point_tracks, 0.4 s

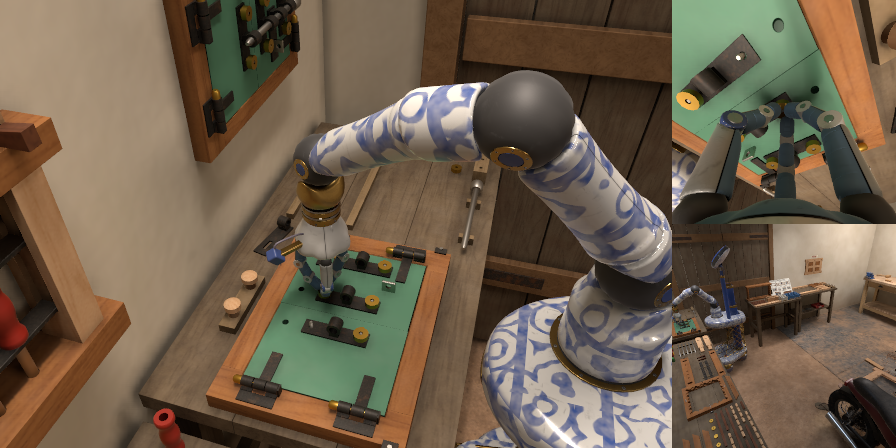R -20 101 972, 2 77 64, -15 -63 76, 7, tips 0 -13 147, 10 3 146, -7 9 146. Base. Camera 1557, -1 -77 -64
0: (321.0, 228.8, 0.895)
1: (324.3, 287.9, 0.962)
2: (322.2, 276.9, 0.982)
3: (0.000, -0.013, 0.147)
4: (0.010, 0.003, 0.146)
5: (-0.007, 0.009, 0.146)
base: (0.000, 0.000, 0.000)

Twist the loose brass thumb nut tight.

0: (320.8, 231.5, 0.898)
1: (316.1, 289.4, 0.967)
2: (330.3, 280.0, 0.983)
3: (0.000, -0.011, 0.147)
4: (0.012, 0.011, 0.148)
5: (-0.015, 0.005, 0.148)
